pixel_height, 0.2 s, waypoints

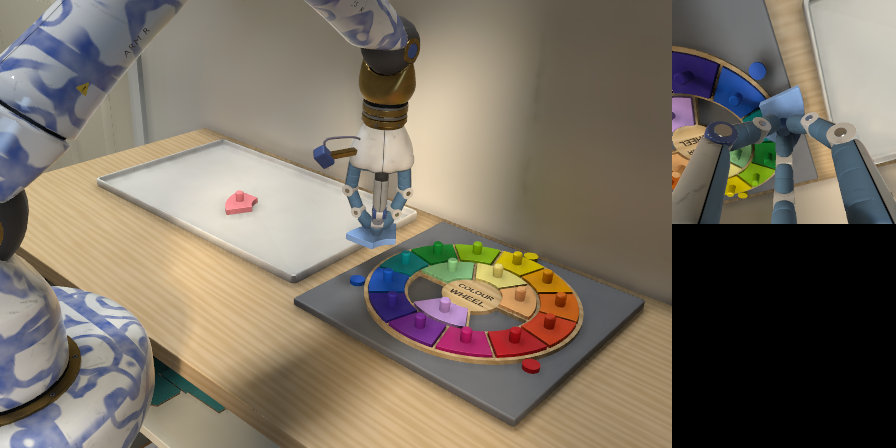R 69 458 936, -2 100 4, 2 -4 100, 8, tips 0 -13 145, 10 6 145, -10 6 145. Base. Camera 543, 1 44 90, 100 -3 0

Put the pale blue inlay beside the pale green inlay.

R401233085502447502492t500513493i484490490m516490490 B500500500
